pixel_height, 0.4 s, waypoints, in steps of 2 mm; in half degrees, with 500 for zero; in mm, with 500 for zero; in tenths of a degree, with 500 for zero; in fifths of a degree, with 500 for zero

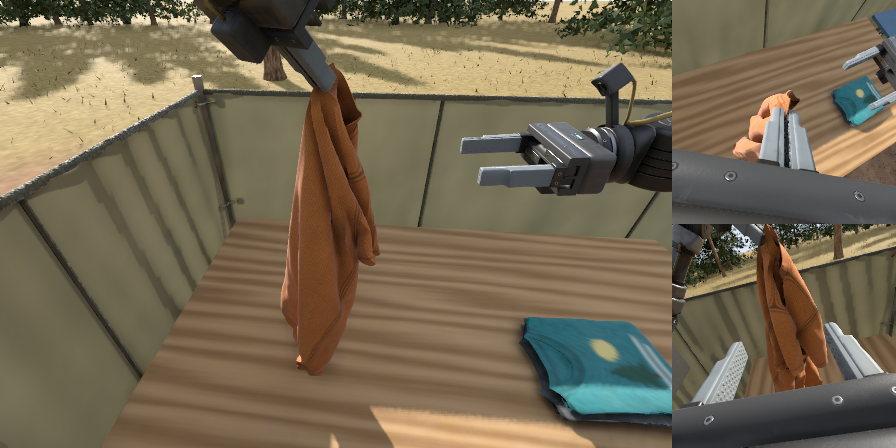R 181 168 371, -99 9 9, 9 0 100, 80. L -17 72 372, 48 71 52, 74 0 -67, 3. Base. Head -1 36. Camera 1380, 0 59 81, 100 0 0

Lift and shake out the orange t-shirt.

R479159606 L321075654500471500499 B500500500 E500501
